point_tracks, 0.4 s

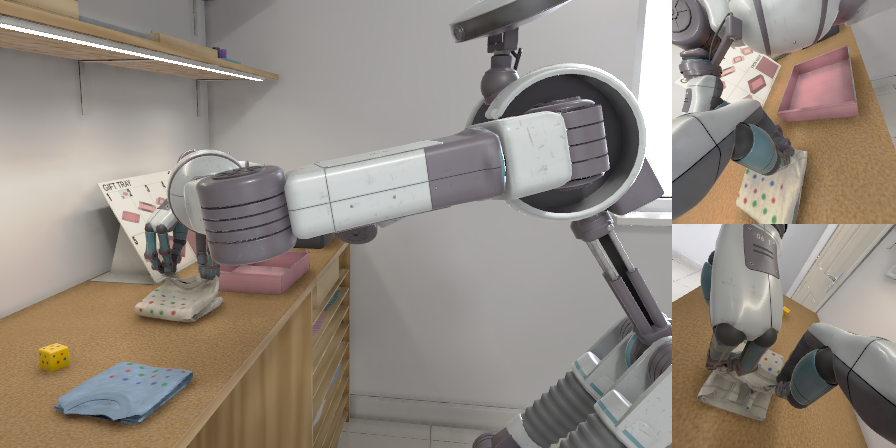R -391 100 1371, -2 99 11, -42 9 -91, 0, tips 21 43 152, 26 60 154, 7 57 153. L -284 106 1342, 0 98 19, 36 18 -92, 0, tips 20 -55 152, 33 -64 155, 6 -60 154. Base. Camera 428, 0 -98 -17
0: (166.1, 214.8, 1.358)
1: (169.3, 265.6, 1.380)
2: (163.5, 266.9, 1.362)
3: (0.021, 0.043, 0.152)
4: (0.026, 0.060, 0.154)
5: (0.007, 0.057, 0.153)
10: (208.0, 217.9, 1.319)
11: (210.8, 271.0, 1.333)
12: (209.4, 268.7, 1.352)
13: (0.020, -0.055, 0.152)
14: (0.033, -0.064, 0.155)
15: (0.006, -0.060, 0.154)
base: (0.000, 0.000, 0.000)

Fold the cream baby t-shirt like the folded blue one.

0: (170.6, 226.5, 1.383)
1: (173.2, 276.4, 1.403)
2: (167.6, 277.7, 1.385)
3: (0.025, 0.066, 0.144)
4: (0.029, 0.043, 0.147)
5: (0.007, 0.053, 0.151)
10: (211.2, 229.9, 1.343)
11: (213.8, 282.0, 1.356)
12: (212.3, 279.7, 1.375)
13: (0.024, -0.077, 0.143)
14: (0.028, -0.043, 0.146)
15: (0.007, -0.052, 0.150)
